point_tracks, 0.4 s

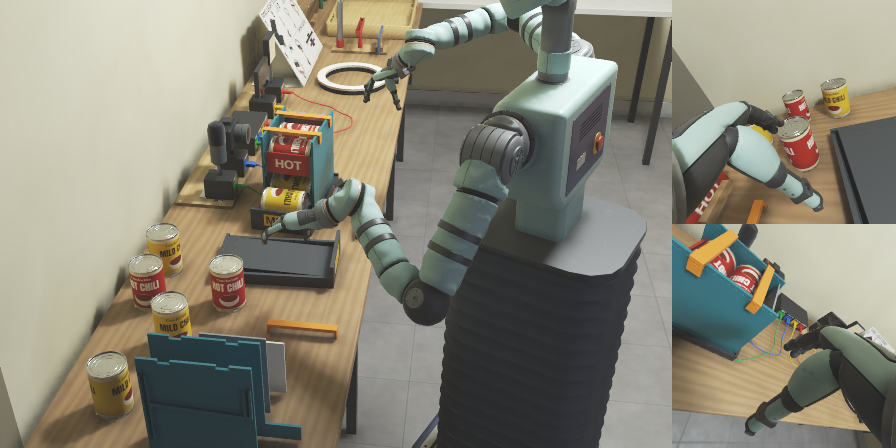R 123 -322 2217, 1 85 53, -83 -29 47, 81, tips 13 -10 103, 18 89 104, 3 90 105. L -110 30 1852, -34 54 77, 92 3 39, 81, tips 13 10 103, 18 -89 104, 3 -90 105. Base. Camera 1177, -1 -85 -53
0: (382.3, 58.8, 2.154)
1: (397.8, 106.0, 2.194)
2: (365.2, 97.8, 2.241)
3: (0.013, -0.010, 0.103)
4: (0.018, 0.089, 0.104)
5: (0.003, 0.090, 0.105)
10: (302.1, 206.6, 1.759)
11: (306.4, 237.1, 1.871)
12: (263.6, 236.2, 1.832)
13: (0.013, 0.010, 0.103)
14: (0.018, -0.089, 0.104)
15: (0.003, -0.090, 0.105)
base: (0.000, 0.000, 0.000)

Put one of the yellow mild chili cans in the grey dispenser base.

0: (382.2, 58.9, 2.154)
1: (397.7, 106.1, 2.194)
2: (365.1, 97.8, 2.241)
10: (302.0, 206.7, 1.759)
11: (306.3, 237.2, 1.871)
12: (263.5, 236.3, 1.832)
base: (0.101, -0.014, -0.099)
